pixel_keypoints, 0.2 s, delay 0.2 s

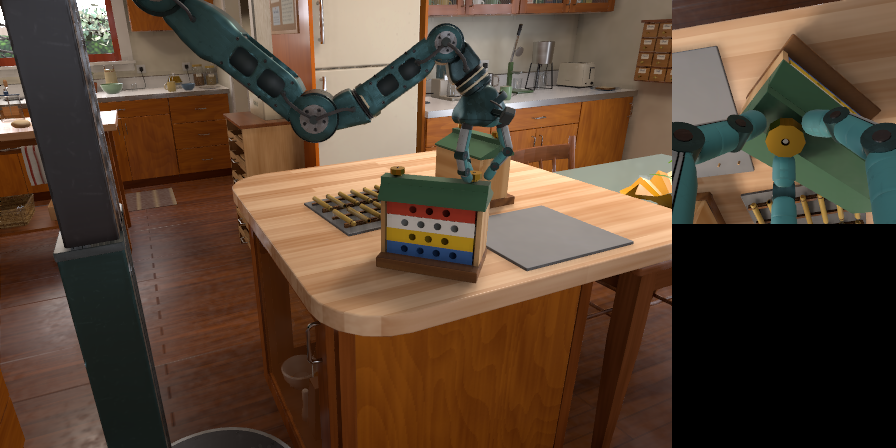R 268 -101 925, 3 93 37, -96 -8 27, 32, tips 0 -24 153, 21 12 153, -21 12 152. Base. Camera 1377, -3 -93 -37

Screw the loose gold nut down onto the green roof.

R642327500644423500629420500t500512496i487492494m512493495
